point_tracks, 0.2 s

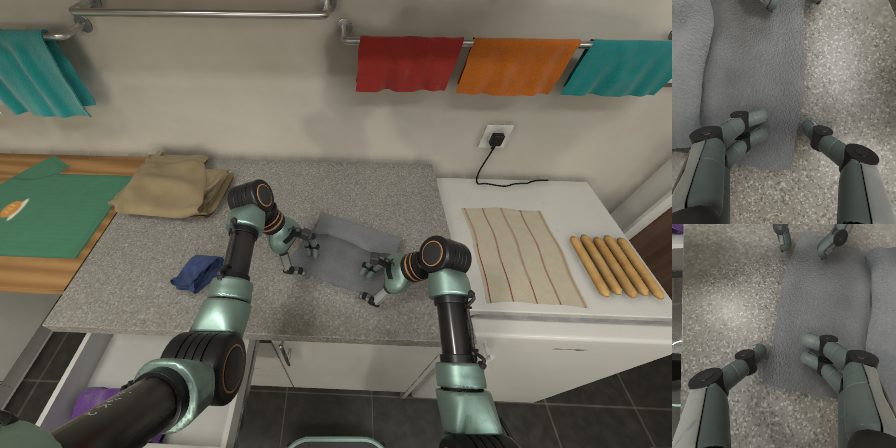R 72 146 732, -55 36 75, 18 -83 53, 38, tips 0 -28 146, 12 27 146, -12 27 147. L -75 96 772, 43 63 65, -39 78 -50, 37, tips 0 28 146, 12 -27 146, -12 -27 147. Base. Head 0 50. Camera 837, 0 -64 -77
0: (399.7, 271.0, 0.642)
1: (363.0, 294.2, 0.717)
2: (366.0, 272.1, 0.747)
3: (0.000, -0.028, 0.146)
4: (0.012, 0.027, 0.146)
5: (-0.012, 0.027, 0.147)
10: (280.4, 231.8, 0.694)
11: (300.9, 269.9, 0.758)
12: (310.6, 251.2, 0.786)
13: (0.000, 0.028, 0.146)
14: (0.012, -0.027, 0.146)
15: (-0.012, -0.027, 0.147)
base: (0.000, 0.000, 0.000)
head: (0.000, 0.879)

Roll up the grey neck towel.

0: (399.0, 273.1, 0.647)
1: (362.9, 295.5, 0.724)
2: (366.0, 273.4, 0.754)
4: (0.012, 0.026, 0.146)
10: (281.0, 233.9, 0.701)
11: (301.3, 271.4, 0.765)
12: (310.9, 252.8, 0.793)
14: (0.012, -0.026, 0.147)
15: (-0.012, -0.026, 0.147)
